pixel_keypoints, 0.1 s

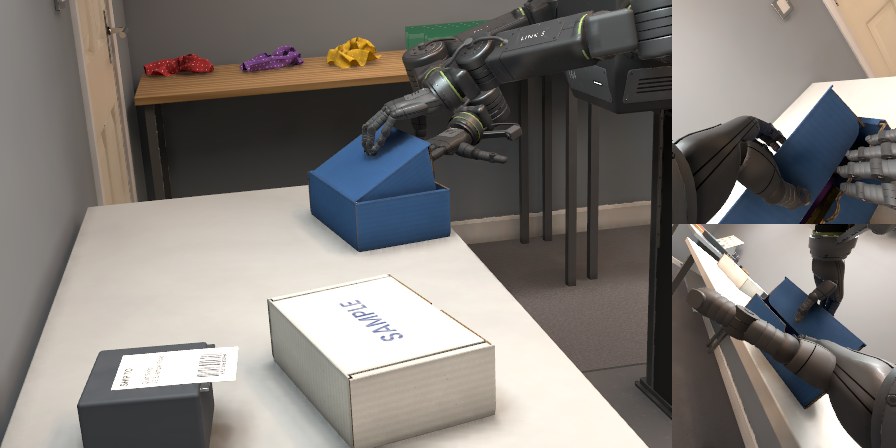R 173 -59 1684, -24 97 -2, -65 -18 -73, 81, tips 103 1 27, 23 123 79, 5 129 86, -14 122 82, -32 104 71. L 88 -114 1569, -25 93 28, 97 24 8, 62, tips 14 -2 105, 18 -77 105, 3 -75 105, -11 -70 102, -22 -69 93. Base. Camera 1270, -7 -95 -29

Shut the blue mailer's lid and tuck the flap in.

R615351500617461501582445501t499499500i500502496m497491509r498501498l495495504 L573287500573403499534388500t497491500i500506500m500502500r500500500l499497498 B500500500
